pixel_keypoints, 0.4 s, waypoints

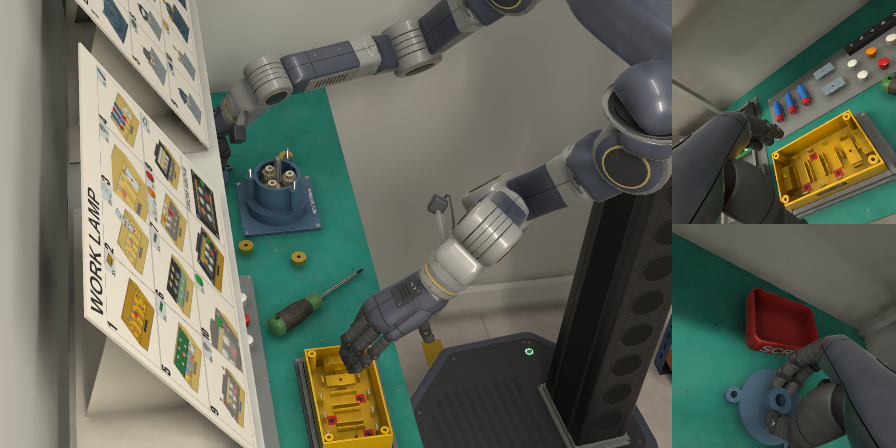R -231 -96 1996, -2 71 71, -98 -15 12, 19, tips 15 29 124, 24 64 125, 6 64 125, -10 40 63, -21 39 57. L 72 166 1552, -3 71 70, 96 -17 21, 96, tips 15 12 123, 21 -106 124, 4 -106 125, -13 -107 122, -28 -104 102. Base. Camera 2146, 3 -71 -70

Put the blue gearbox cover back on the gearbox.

R367316486378397487365396486t502520494i498488497m499491497r500500496l500501497 L556591500 B500500500
